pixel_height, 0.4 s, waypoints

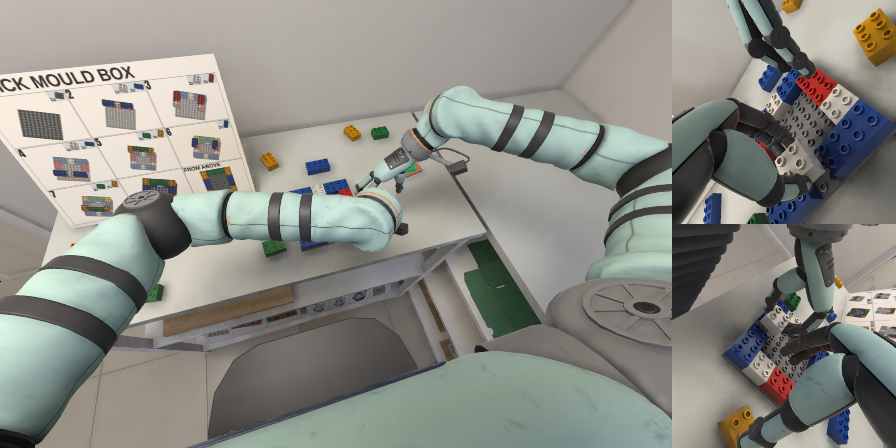R 117 442 324, 0 100 0, -95 0 -30, 78, tips 13 -6 105, 20 84 105, 5 85 105. L 15 473 261, -16 99 -5, 30 0 -95, 25, tips 13 -20 104, 20 -58 105, 6 -58 105. Base. Head -15 53. Camera 529, 3 87 48, 100 -4 0

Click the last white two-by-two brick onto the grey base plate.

R379193088500500500501t500500500i500500500m500501500 L333225054500500500485t503470488i498517495m498516494 B500500500
